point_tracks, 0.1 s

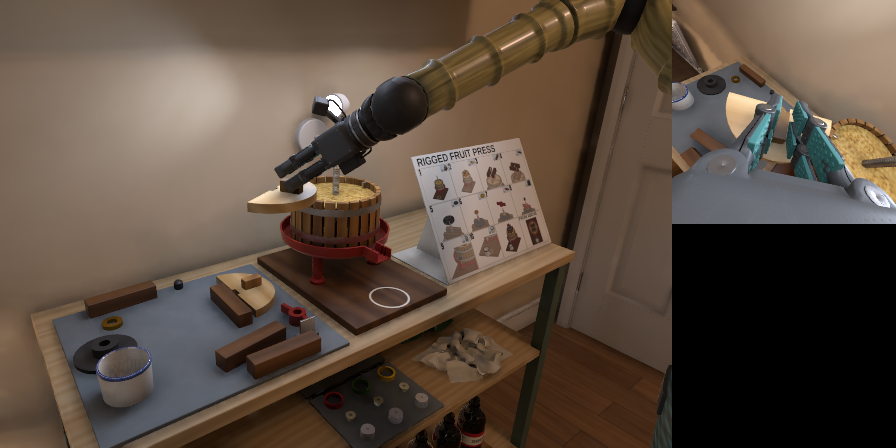R -77 -89 873, -76 41 51, 40 -33 85, 18. Camera 1274, 3 -93 -37
0: (343.5, 140.2, 0.811)
1: (287.2, 175.7, 0.857)
2: (297.2, 170.6, 0.889)

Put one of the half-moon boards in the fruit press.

0: (362.3, 128.3, 0.820)
1: (310.3, 162.0, 0.883)
2: (319.1, 158.9, 0.905)
